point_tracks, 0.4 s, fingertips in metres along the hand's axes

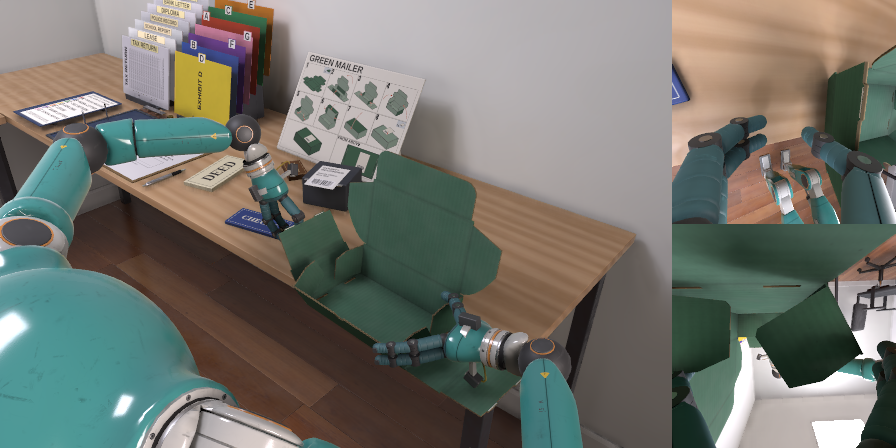R 126 165 1010, -74 -15 66, -65 40 -64, 126, tips 0 -97 130, 12 97 132, -12 98 132. L -91 21 1253, 40 86 32, 61 1 -79, 38, tips 0 28 145, 12 -27 147, -12 -27 146. Base. Camera 1487, 0 -86 -51
0: (472.5, 340.4, 0.931)
1: (433.1, 300.1, 1.057)
2: (383.3, 343.6, 0.963)
3 thumb: (0.000, -0.097, 0.130)
4 index: (0.012, 0.097, 0.132)
5 middle: (-0.012, 0.098, 0.132)
10: (266.9, 182.8, 1.215)
11: (299.5, 233.5, 1.231)
12: (284.4, 232.9, 1.276)
13 thumb: (0.000, 0.028, 0.145)
14 index: (0.012, -0.027, 0.147)
15 middle: (-0.012, -0.027, 0.146)
base: (0.000, 0.000, 0.000)

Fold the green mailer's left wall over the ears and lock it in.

0: (471.3, 344.4, 0.934)
1: (431.4, 305.7, 1.061)
2: (382.2, 346.5, 0.964)
4 index: (0.012, 0.087, 0.139)
5 middle: (-0.012, 0.087, 0.139)
10: (267.4, 182.9, 1.216)
11: (300.1, 233.6, 1.231)
12: (284.8, 233.0, 1.278)
15 middle: (-0.012, -0.027, 0.147)
